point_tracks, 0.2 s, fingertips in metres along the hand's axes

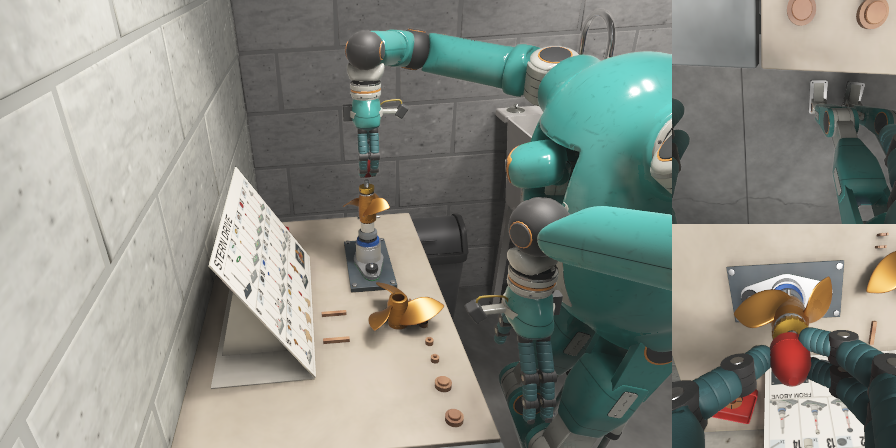R 65 -120 1080, 4 88 46, 6 46 -89, 17, tips 0 -15 144, 12 18 146, -12 20 146. L 260 209 735, 6 88 48, -5 -47 88, 126, tips 0 75 145, 12 -74 147, -12 -74 147. Base. Camera 1453, -5 -88 -47
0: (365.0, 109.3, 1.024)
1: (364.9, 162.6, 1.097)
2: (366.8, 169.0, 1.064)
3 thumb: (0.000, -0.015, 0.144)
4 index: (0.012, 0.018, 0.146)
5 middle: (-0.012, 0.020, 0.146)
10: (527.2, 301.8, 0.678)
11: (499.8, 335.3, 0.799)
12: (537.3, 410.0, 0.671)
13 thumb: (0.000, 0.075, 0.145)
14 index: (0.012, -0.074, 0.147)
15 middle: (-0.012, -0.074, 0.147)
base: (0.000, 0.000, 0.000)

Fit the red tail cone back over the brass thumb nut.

0: (365.0, 110.7, 1.026)
1: (365.2, 165.2, 1.091)
2: (366.5, 169.0, 1.072)
3 thumb: (0.000, 0.012, 0.130)
4 index: (0.012, -0.006, 0.135)
5 middle: (-0.012, -0.005, 0.135)
10: (527.2, 302.0, 0.678)
11: (499.8, 335.5, 0.799)
12: (537.3, 410.2, 0.671)
